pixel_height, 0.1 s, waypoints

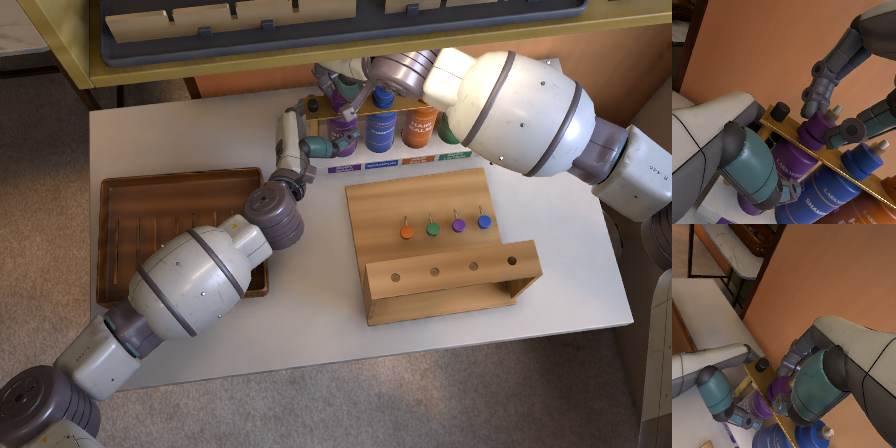R 5 972 579, 0 100 0, -61 0 79, 23, tips 20 36 152, 30 79 154, 6 81 154. L 3 1062 582, 75 41 52, 57 0 -82, 46, tips 22 -23 153, 30 -88 155, 6 -90 155. Base. Camera 1195, 0 94 34, 100 0 0

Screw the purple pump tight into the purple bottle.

R339095224501546500485t505535486i499476491m501489495 L338119133500500500486t504462488i499524493m500512497 B500500500
